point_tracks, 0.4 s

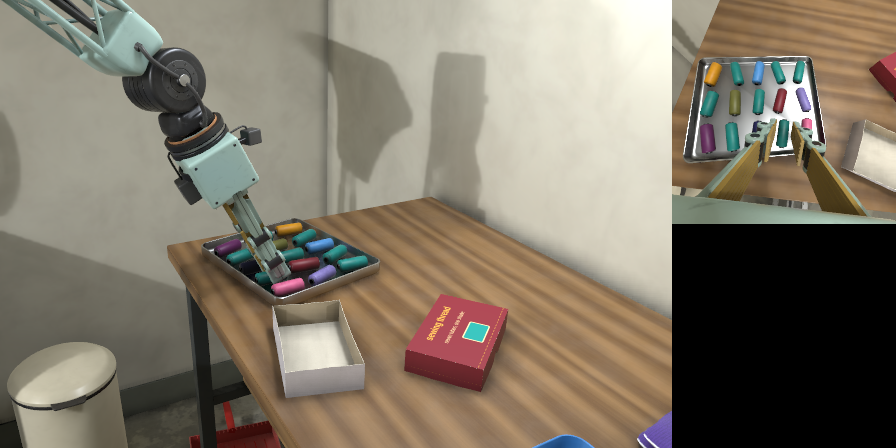R -107 64 997, 37 76 54, 47 35 -81, 30. Base. Camera 484, 1 -92 -38
0: (236.9, 205.3, 0.932)
1: (264.3, 255.9, 1.017)
2: (276.0, 268.0, 0.977)
base: (0.000, 0.000, 0.000)

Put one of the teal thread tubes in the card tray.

0: (237.0, 208.6, 0.934)
1: (264.3, 258.9, 1.018)
2: (276.0, 271.1, 0.978)
